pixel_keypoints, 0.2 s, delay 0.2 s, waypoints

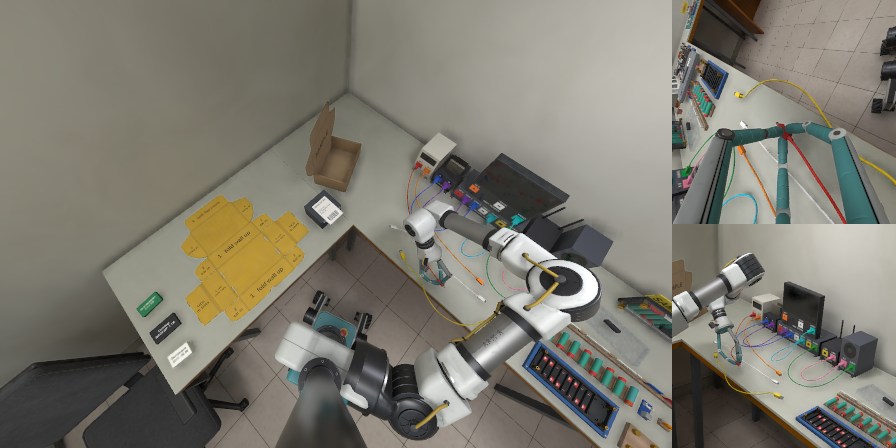R 400 219 858, 46 75 47, -47 -24 85, 6, tips 0 -7 197, 10 3 199, -10 3 199. Base. Camera 930, 0 -37 -93

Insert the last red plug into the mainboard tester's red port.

R612530434620561462616558449t500503499i485497495m513496496 B500500500
